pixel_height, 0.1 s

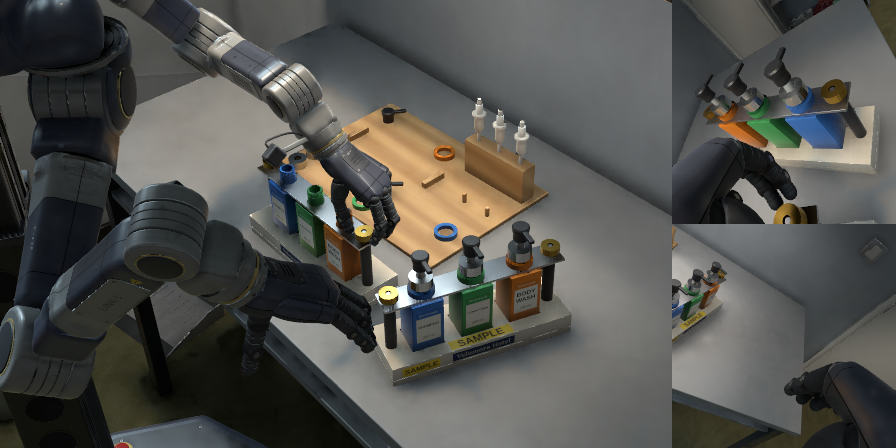R -90 776 763, 0 100 0, 92 0 38, 96, tips 15 -12 123, 21 106 124, 4 106 125, -13 107 122, -28 104 102. L -33 1016 1238, 0 100 0, -86 0 51, 33, tips 15 -23 124, 24 -71 125, 6 -70 125, -10 -40 66, -22 -39 60. Base. Camera 1160, -5 63 78, 100 7 0

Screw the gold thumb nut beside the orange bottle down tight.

R302346384 L362229143502446500501t501501500i500500500m500500500r500500500l500500500 B500500500
